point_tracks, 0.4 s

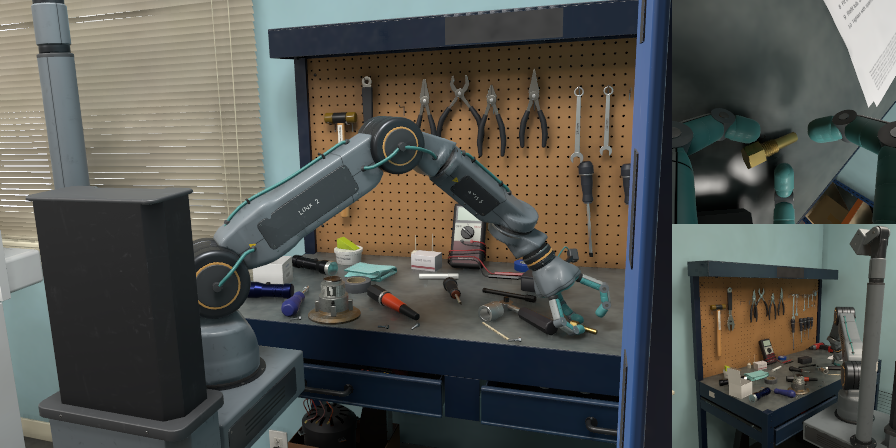R 501 198 1280, 59 81 -2, 9 -10 -99, 44, tips 0 -30 132, 26 15 133, -26 15 133. Camera 498, -5 -98 -21
0: (551.4, 273.8, 1.283)
1: (580.1, 321.8, 1.311)
2: (595.6, 323.6, 1.248)
3: (0.000, -0.030, 0.132)
4: (0.026, 0.015, 0.133)
5: (-0.026, 0.015, 0.133)

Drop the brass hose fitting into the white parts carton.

0: (551.3, 278.3, 1.284)
1: (580.0, 326.3, 1.313)
2: (595.6, 328.2, 1.250)
